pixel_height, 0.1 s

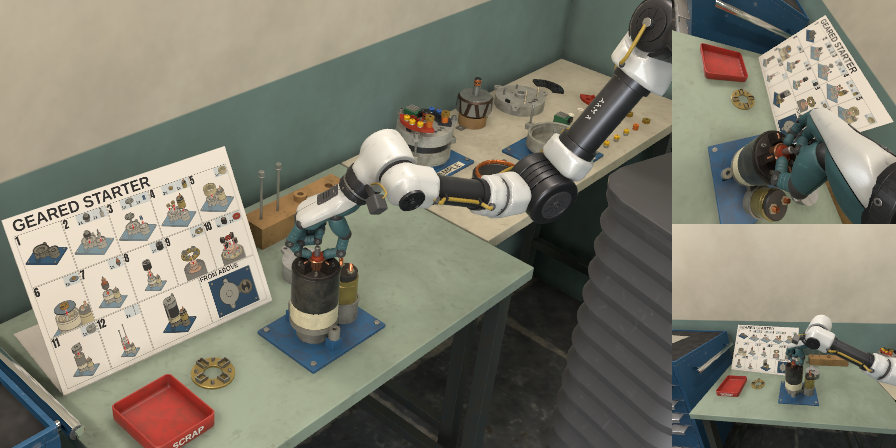R 14 936 1293, 0 100 0, -100 0 0, 8, tips 17 29 106, 18 62 108, 6 44 68, -10 41 61, -21 40 55. Base. Camera 1107, 3 56 83, 100 -5 0

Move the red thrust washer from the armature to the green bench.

R317251187500500500498t500500500i500497499m500500500r500500500l500500500 B500500500
